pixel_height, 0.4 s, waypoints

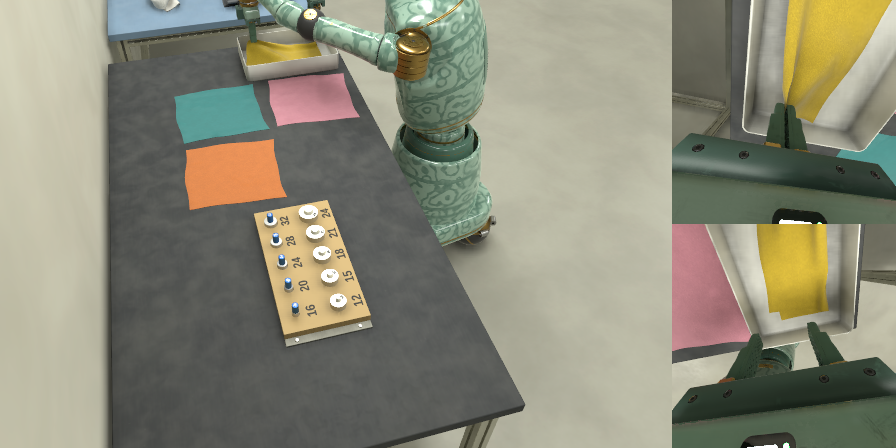R -69 934 1812, 0 100 0, -27 0 96, 60. L -276 1003 1832, 1 100 0, 26 0 -97, 2. Base. Camera 1078, 0 72 69, 100 0 0

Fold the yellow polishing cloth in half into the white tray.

R313021144500499501500 L252040055500500500498 B500500500
